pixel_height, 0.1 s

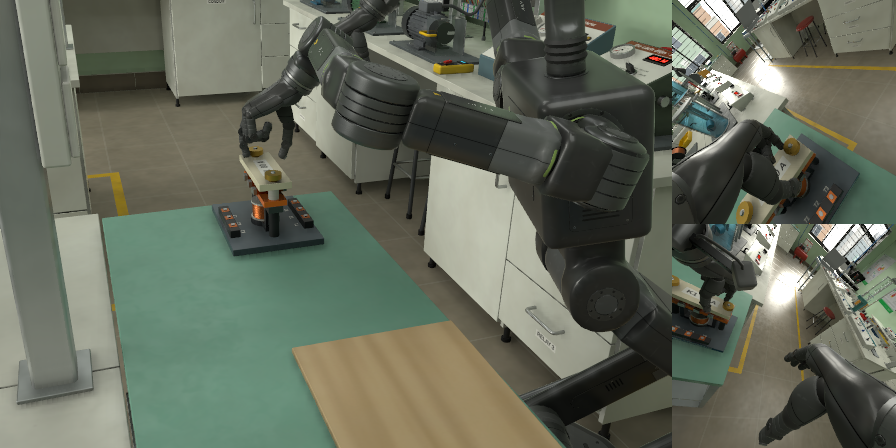R 19 338 1427, 0 100 0, -100 0 0, 96, tips 15 -12 123, 21 106 124, 4 106 125, -13 107 122, -28 104 102. L -116 423 1216, 0 100 0, 100 0 -7, 30, tips 15 -19 125, 14 -84 125, 6 -44 74, -10 -40 66, -21 -39 59. Base. Camera 556, 1 42 91, 100 -2 0

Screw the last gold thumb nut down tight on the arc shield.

R342076219500500500500 L264149134500500500496t500500500i502508500m501500500r500500500l500500500 B500500500
